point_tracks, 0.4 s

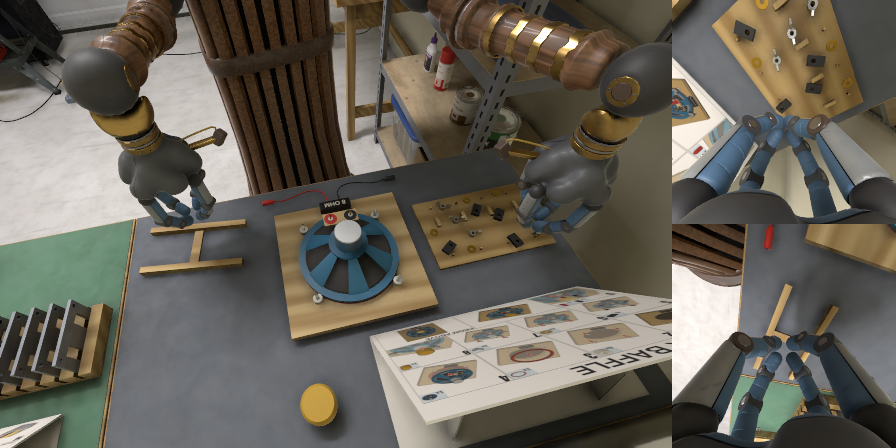R -291 -26 656, 4 56 83, -30 80 -52, 17, tips 0 -18 179, 18 0 179, 0 18 178, -18 0 179. L 378 -13 623, 4 56 83, -43 -74 52, 7, tips 0 11 179, 12 -1 180, 0 -16 179, -17 0 179. Base. Camera 621, -4 -56 -83
0: (161.9, 168.5, 0.557)
1: (195.4, 203.0, 0.666)
2: (185.7, 217.1, 0.647)
3: (0.000, -0.018, 0.179)
4: (0.018, 0.000, 0.179)
5: (0.000, 0.018, 0.178)
6: (-0.018, 0.000, 0.179)
10: (567.3, 173.5, 0.523)
11: (527.4, 211.3, 0.630)
12: (538.0, 221.6, 0.616)
13: (0.000, 0.011, 0.179)
14: (0.012, -0.001, 0.180)
15: (0.000, -0.016, 0.179)
16: (-0.017, 0.000, 0.179)
base: (0.000, 0.000, 0.000)

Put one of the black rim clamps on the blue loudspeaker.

0: (161.9, 168.4, 0.557)
1: (195.4, 203.0, 0.666)
2: (185.7, 217.1, 0.647)
5: (0.000, 0.018, 0.179)
10: (566.6, 174.2, 0.524)
11: (528.2, 213.1, 0.629)
12: (536.0, 220.7, 0.618)
13: (0.000, 0.006, 0.179)
14: (0.007, 0.000, 0.179)
15: (0.000, -0.008, 0.179)
16: (-0.008, 0.000, 0.179)
